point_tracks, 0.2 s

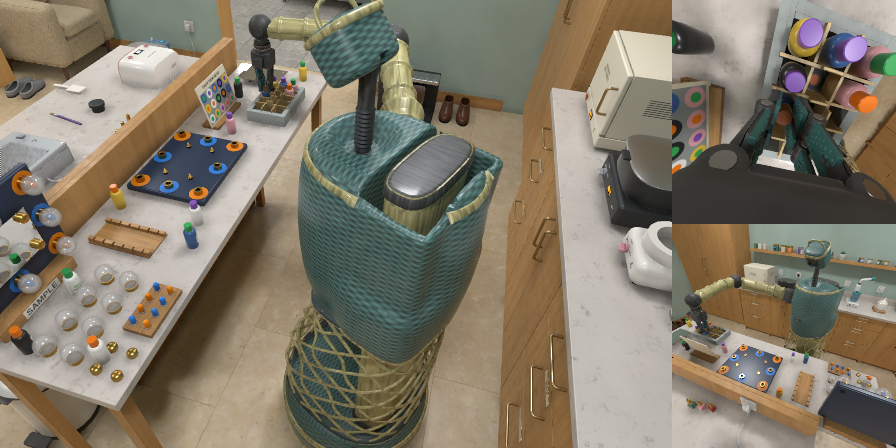R -279 -550 1861, -2 71 70, 96 22 -19, 17. Base. Camera 1015, 2 -71 -70
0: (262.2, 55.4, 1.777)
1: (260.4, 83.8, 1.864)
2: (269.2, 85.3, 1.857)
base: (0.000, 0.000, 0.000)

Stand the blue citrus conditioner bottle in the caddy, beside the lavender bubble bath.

0: (262.1, 55.5, 1.777)
1: (259.1, 83.7, 1.866)
2: (270.4, 85.6, 1.856)
